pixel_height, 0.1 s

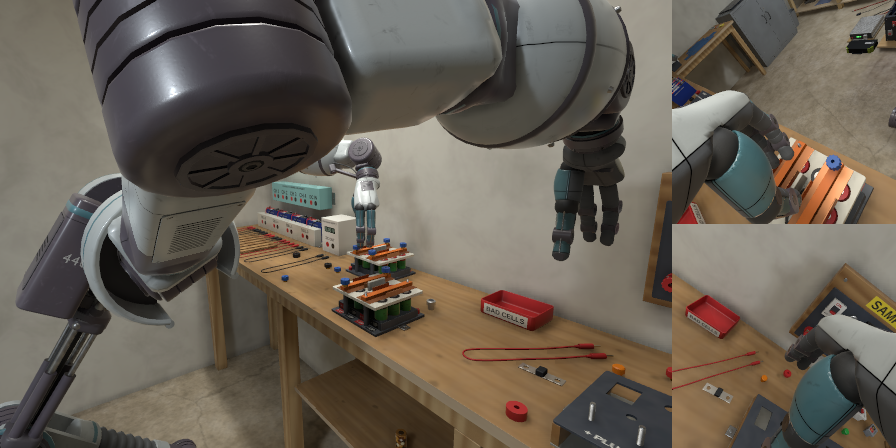R 376 152 551, 0 100 0, 78 0 62, 119, tips 21 -14 152, 30 130 154, 6 130 155. L 69 250 987, -2 100 2, -8 -2 100, 36, tips 21 -30 153, 33 -86 154, 9 -86 154. Base. Camera 464, -1 20 98, 100 3 0

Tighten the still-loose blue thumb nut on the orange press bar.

R579240312500500500500i500500500m500500500 L365233225500458498501t500500500i500501501m500500500 B500500500
